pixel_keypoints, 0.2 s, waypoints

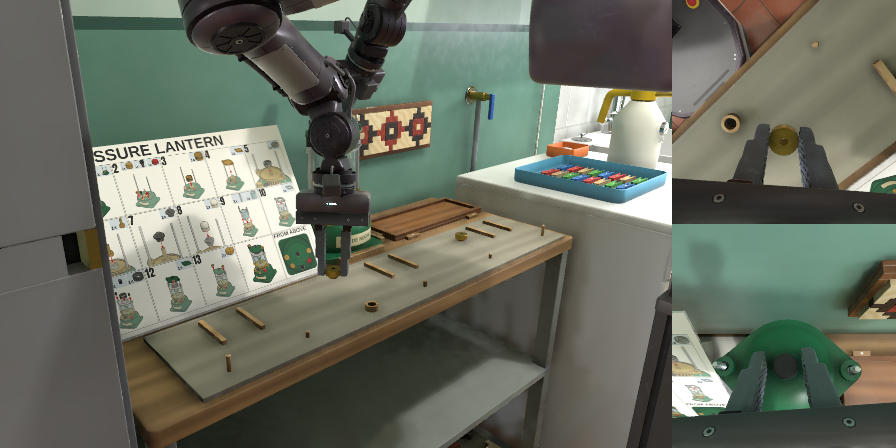R -4 -217 1079, -41 63 66, 71 -24 67, 31. L -5 69 854, -1 98 22, -99 -4 12, 25. Base. Camera 433, 0 -94 -33

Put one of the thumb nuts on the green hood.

R525258496489334494509330498 L491403533480513528503512536 B500500500
